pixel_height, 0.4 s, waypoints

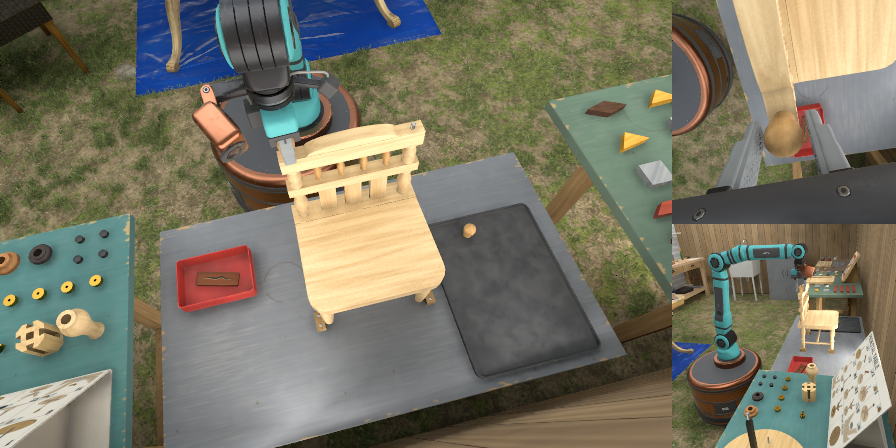R -116 539 436, 0 100 1, 26 1 -96, 40. Base. Camera 970, -5 88 46, 100 6 0

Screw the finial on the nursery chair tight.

R285146431500383500500 B500500500
